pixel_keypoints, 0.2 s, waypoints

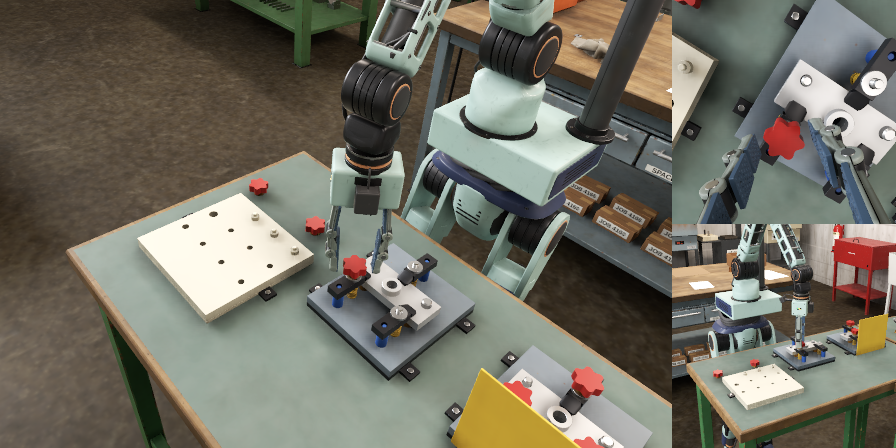R 31 53 829, -7 76 65, 100 6 4, 53. Base. Camera 1543, 7 -76 -65

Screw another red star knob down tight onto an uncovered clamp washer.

R526437489494529490542533491 B500500500
